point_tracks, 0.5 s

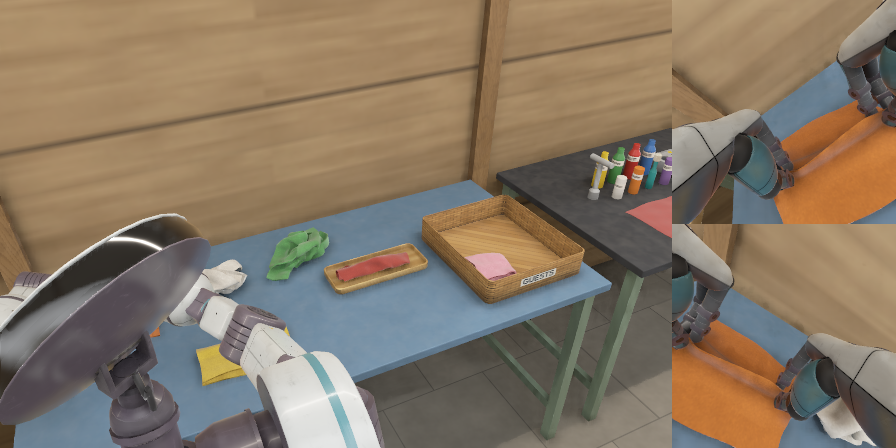R -571 244 1585, 5 83 55, -31 -51 80, 0, tips 22 44 154, 32 65 155, 3 62 155. L -746 280 1547, 4 83 56, 31 52 -80, 0, tips 22 -41 154, 29 -60 154, 6 -62 154. Base. Camera 1898, -4 -84 -55
0: (131.4, 273.7, 1.519)
1: (141.9, 307.6, 1.577)
2: (141.8, 303.3, 1.593)
3: (0.022, 0.044, 0.154)
4: (0.032, 0.065, 0.155)
5: (0.003, 0.062, 0.155)
10: (63.0, 288.2, 1.480)
11: (76.3, 322.2, 1.539)
12: (76.9, 317.6, 1.555)
13: (0.022, -0.041, 0.154)
14: (0.029, -0.060, 0.154)
15: (0.006, -0.062, 0.154)
base: (0.000, 0.000, 0.000)

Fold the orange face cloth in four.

0: (125.7, 256.8, 1.467)
1: (136.8, 293.3, 1.521)
2: (136.6, 289.2, 1.537)
3: (0.026, 0.081, 0.138)
4: (0.028, 0.041, 0.144)
5: (0.007, 0.050, 0.148)
10: (54.2, 272.3, 1.423)
11: (68.4, 309.1, 1.478)
12: (69.0, 304.7, 1.494)
13: (0.026, -0.077, 0.138)
14: (0.028, -0.038, 0.143)
15: (0.007, -0.052, 0.148)
